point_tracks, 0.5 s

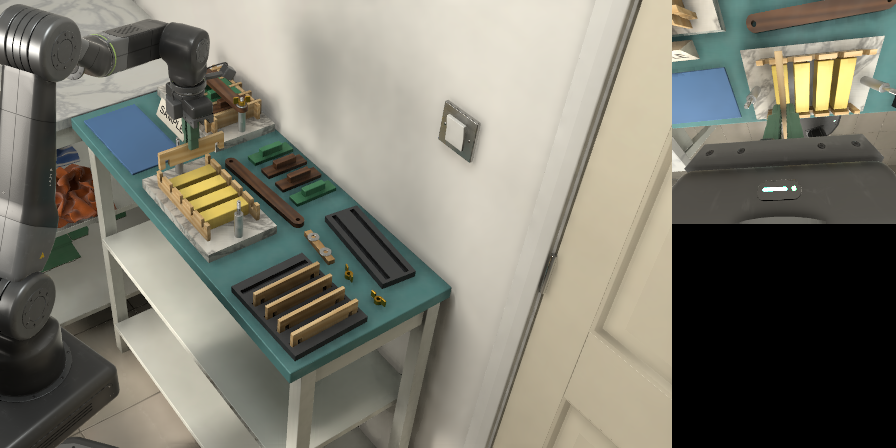R -300 -171 1800, -7 75 66, 60 56 -57, 7. Base. Camera 1234, 7 -74 -66
0: (187.8, 91.3, 1.721)
1: (187.0, 137.3, 1.807)
2: (193.6, 143.8, 1.792)
base: (0.000, 0.000, 0.000)

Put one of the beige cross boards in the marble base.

0: (181.8, 98.2, 1.757)
1: (182.0, 143.6, 1.842)
2: (186.7, 148.4, 1.830)
